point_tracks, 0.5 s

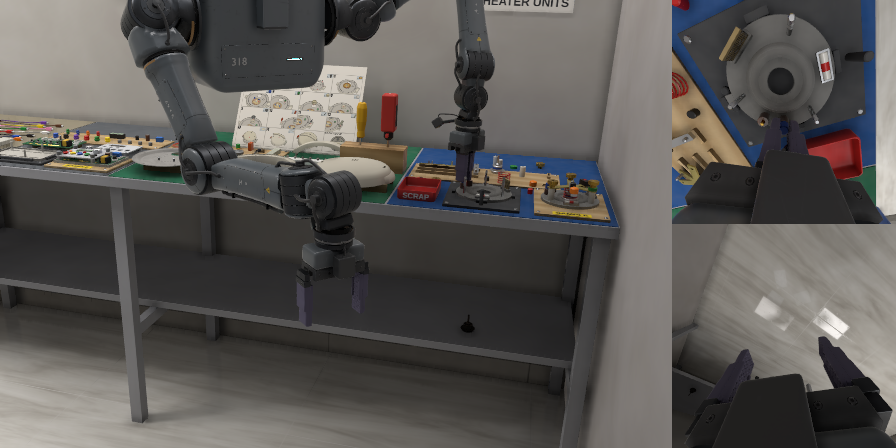R -6 148 1177, -2 94 34, -86 15 -48, 94. L 338 -127 1813, -2 94 33, -71 22 -67, 13. Base. Camera 531, 2 -94 -34
0: (332.7, 244.3, 1.136)
1: (359.5, 302.4, 1.204)
2: (302.0, 316.6, 1.149)
10: (466.7, 130.3, 1.773)
11: (459.0, 176.1, 1.802)
12: (466.2, 174.0, 1.824)
base: (0.000, 0.000, 0.000)

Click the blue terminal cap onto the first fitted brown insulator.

0: (332.6, 244.0, 1.136)
1: (359.4, 302.2, 1.204)
2: (301.9, 316.3, 1.149)
10: (466.7, 130.6, 1.773)
11: (457.3, 177.0, 1.797)
12: (467.9, 173.9, 1.829)
